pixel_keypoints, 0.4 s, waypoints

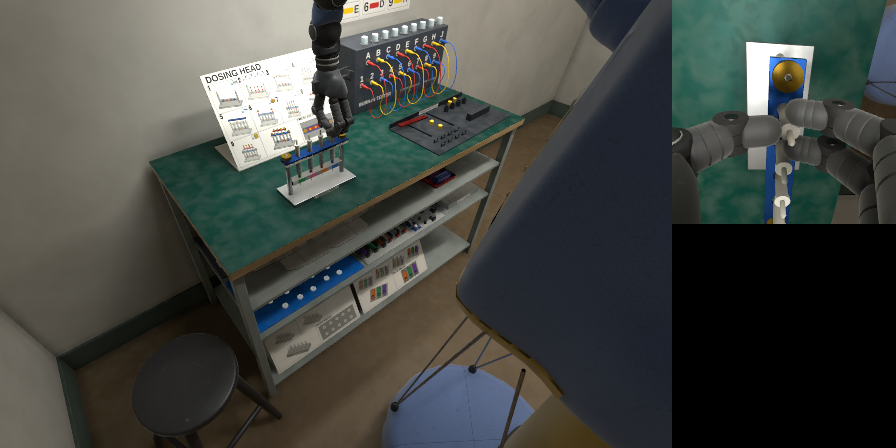R -13 -263 1026, 5 76 64, 61 48 -62, 1, tips 0 -13 158, 15 10 160, -15 10 160. Base. Camera 1474, -1 -73 -68

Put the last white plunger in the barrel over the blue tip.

R492303506493364503496367508t500501498i500498499m500497499 B500500500
